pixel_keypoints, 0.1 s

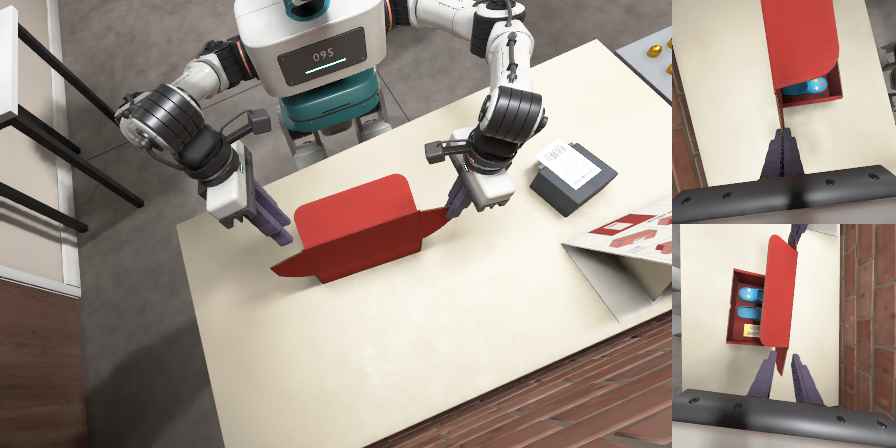R -91 9 622, 40 51 76, 19 77 -61, 28. L 223 -27 699, 0 44 90, -28 -86 42, 2. Base. Camera 1673, -17 -39 -91

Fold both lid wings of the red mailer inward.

R387495541427519545430557549 L636427501613472499616483503 B500500500
